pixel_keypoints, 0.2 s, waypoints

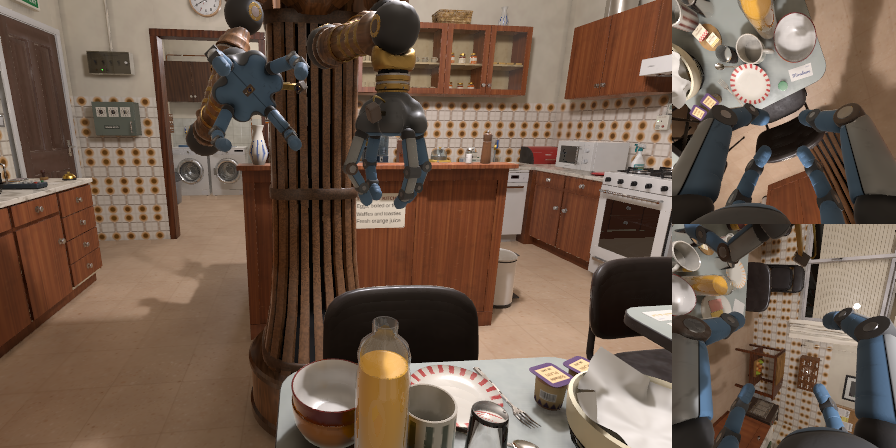R -121 -188 624, 35 55 -76, -56 -53 -64, 148, tips 0 -84 179, 83 0 179, 0 83 179, -83 0 179. L 96 -54 711, -1 97 25, -92 9 -37, 64, tips 0 42 179, 42 0 179, 0 -42 179, -42 0 178. Camera 1222, 1 -97 -25

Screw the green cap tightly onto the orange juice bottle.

R412312507458395510387284506t500500500i501500500m500501500r499500500 L553372506529473505571468507t500500500i501500500m500499500r500500500
